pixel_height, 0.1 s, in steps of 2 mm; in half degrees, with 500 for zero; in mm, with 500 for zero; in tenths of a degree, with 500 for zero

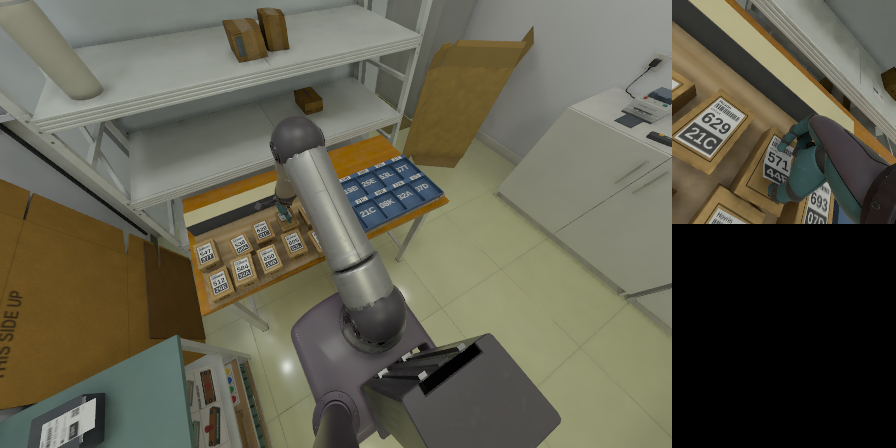R -224 787 578, 7 99 -12, -51 14 85, 36, tips 10 2 123, 20 62 124, 6 44 74, -10 40 66, -22 39 59. Base. Camera 1619, 0 83 56, 100 0 0

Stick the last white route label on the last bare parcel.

R284214414500500500507t501501500i506516503m500500500r500500500l500500500 B500500500
